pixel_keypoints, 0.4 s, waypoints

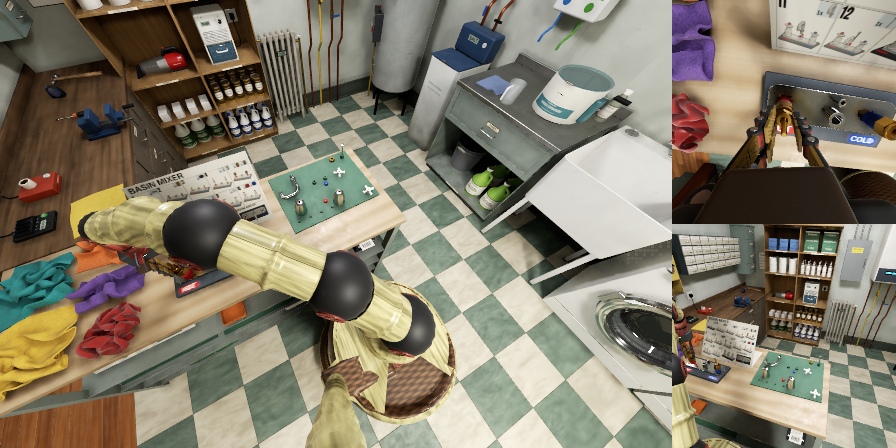R -569 150 784, -1 51 86, 79 -52 31, 24. Base. Camera 860, 1 -50 -86

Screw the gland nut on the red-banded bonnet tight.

R314542500334560513342564489 B500500500
